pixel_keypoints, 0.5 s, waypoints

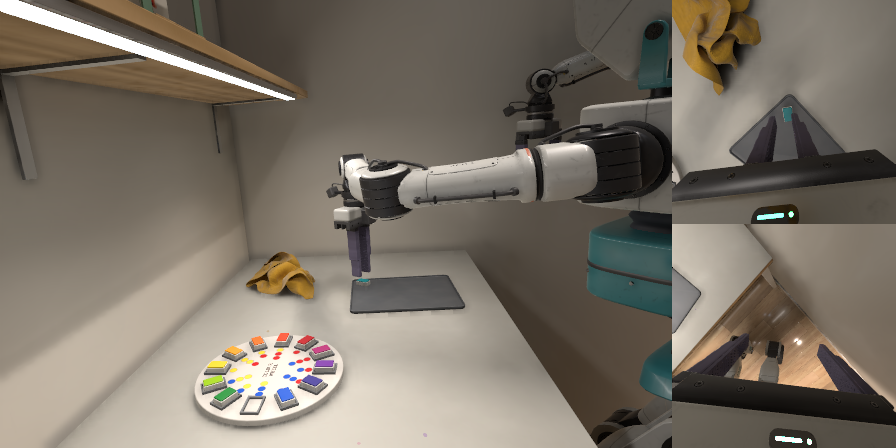R 547 -113 1106, 8 97 21, 85 -18 49, 128. L 64 115 1034, 9 97 21, 62 -21 75, 28. Camera 1165, -8 -97 -21

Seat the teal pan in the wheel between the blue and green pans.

R701369500682442500715431500 L523502511531566511520574511
